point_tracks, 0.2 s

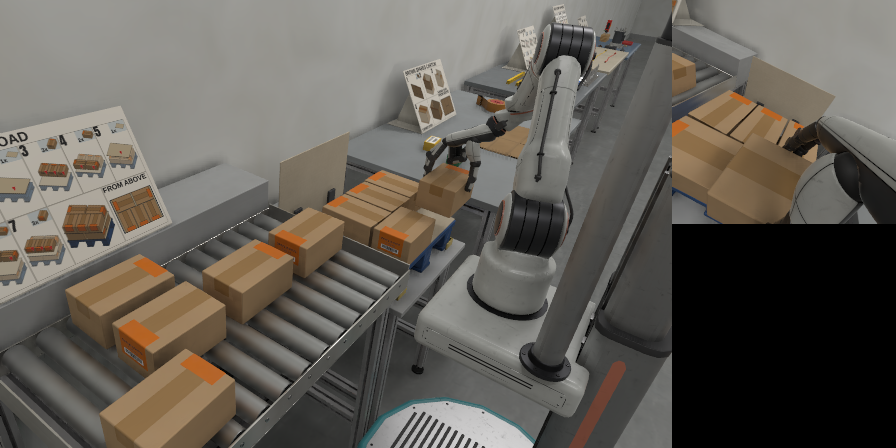R 352 -139 1533, -21 92 34, -82 -35 44, 112, tips 22 4 177, 33 137 178, 9 137 178, -14 61 79, -31 59 72. Base. Camera 816, 9 -86 -51
0: (460.2, 140.4, 1.493)
1: (468.7, 185.0, 1.504)
2: (429.4, 171.6, 1.562)
3: (0.022, 0.004, 0.177)
4: (0.033, 0.137, 0.178)
5: (0.009, 0.137, 0.178)
6: (-0.014, 0.061, 0.079)
7: (-0.031, 0.059, 0.072)
base: (0.000, 0.000, 0.000)

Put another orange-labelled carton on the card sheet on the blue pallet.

0: (457.7, 151.5, 1.511)
1: (463.8, 194.6, 1.525)
2: (429.4, 182.6, 1.577)
3: (0.024, 0.039, 0.176)
4: (0.033, 0.121, 0.180)
5: (0.009, 0.120, 0.177)
7: (-0.030, 0.059, 0.072)
